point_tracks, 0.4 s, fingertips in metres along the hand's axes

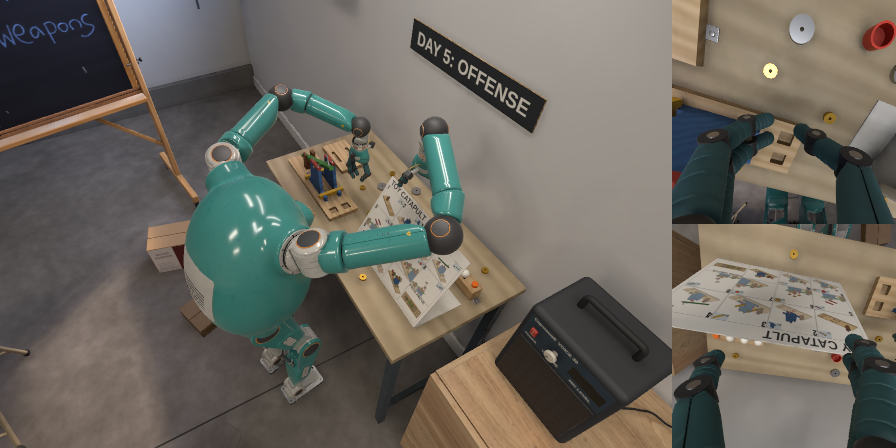R 259 -92 1235, 0 66 75, -64 -58 51, 126, tips 0 -75 146, 12 74 147, -12 74 147. L 90 -191 1602, 1 65 76, 68 55 -48, 20, tips 0 19 145, 12 -19 146, -12 -18 146. Base. Camera 1204, -1 -66 -75
0: (425.9, 162.9, 1.145)
1: (437.6, 206.3, 1.197)
2: (402.1, 180.7, 1.272)
3 thumb: (0.000, -0.075, 0.146)
4 index: (0.012, 0.074, 0.147)
5 middle: (-0.012, 0.074, 0.147)
10: (358.6, 151.4, 1.512)
11: (361.3, 177.6, 1.593)
12: (354.1, 172.7, 1.612)
13 thumb: (0.000, 0.019, 0.145)
14 index: (0.012, -0.019, 0.146)
15 middle: (-0.012, -0.018, 0.146)
base: (0.000, 0.000, 0.000)

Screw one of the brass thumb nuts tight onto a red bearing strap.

0: (425.9, 163.0, 1.145)
1: (437.6, 206.4, 1.198)
2: (402.1, 180.8, 1.272)
10: (367.2, 167.7, 1.503)
11: (370.6, 191.4, 1.591)
12: (360.3, 190.5, 1.594)
14 index: (0.012, -0.018, 0.146)
